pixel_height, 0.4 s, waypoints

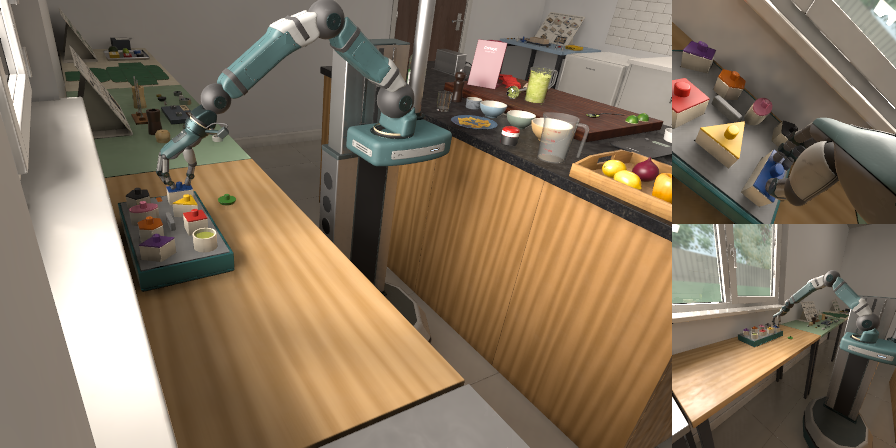R -382 539 1164, 0 100 -2, -89 -1 -45, 23, tips 15 27 124, 24 65 126, 6 65 125. Base. Camera 643, 3 48 88, 100 -5 0

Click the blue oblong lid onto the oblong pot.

R179169137500500500497t500502500i499500500m501500500 B500500500
